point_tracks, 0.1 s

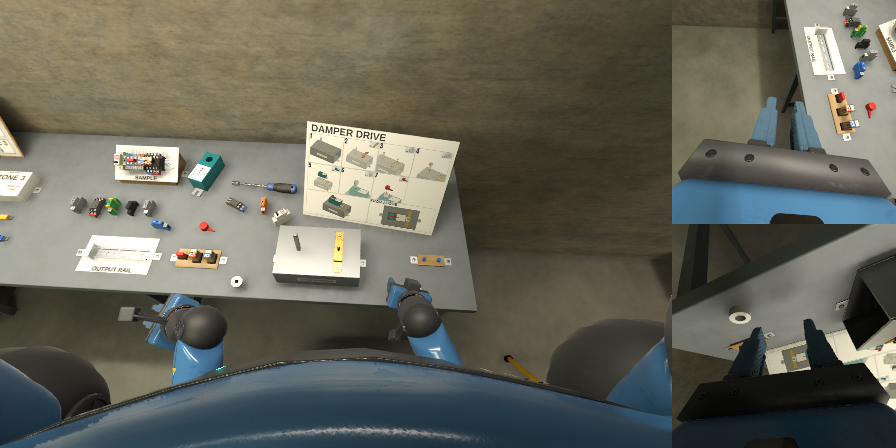R 178 169 840, 3 -12 99, -97 -24 0, 50. L -386 200 662, -73 12 67, 30 -83 47, 22. Base. Camera 881, 0 -49 -87
0: (409.4, 301.7, 0.721)
1: (412.9, 288.1, 0.840)
2: (387.8, 282.0, 0.840)
10: (176.8, 321.5, 0.582)
11: (160.5, 306.8, 0.672)
12: (149.5, 325.6, 0.653)
base: (0.000, 0.000, 0.000)

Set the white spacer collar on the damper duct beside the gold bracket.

0: (409.1, 301.6, 0.719)
1: (415.2, 285.0, 0.835)
2: (389.0, 286.2, 0.841)
